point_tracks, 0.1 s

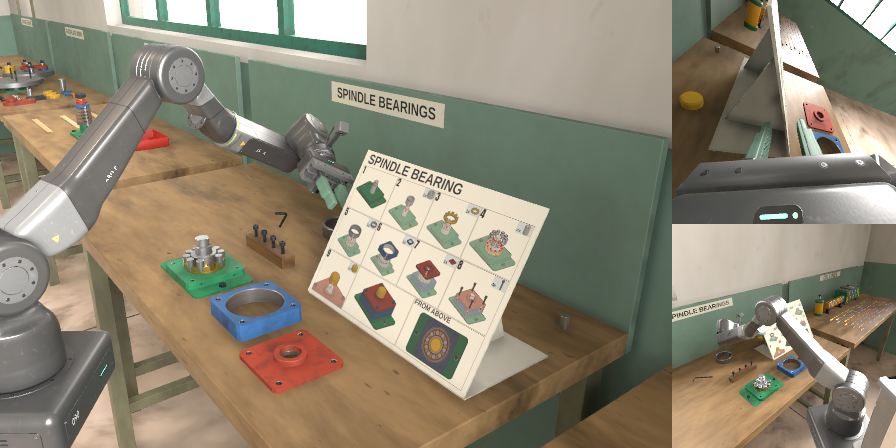R 7 -37 1234, 30 71 -64, -72 -27 -64, 36. Base. Camera 576, -2 -93 -37
0: (321.1, 164.7, 1.311)
1: (348.6, 208.2, 1.252)
2: (328.3, 200.1, 1.216)
base: (0.000, 0.000, 0.000)

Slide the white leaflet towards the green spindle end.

0: (324.0, 171.3, 1.297)
1: (351.9, 215.5, 1.239)
2: (331.6, 207.5, 1.203)
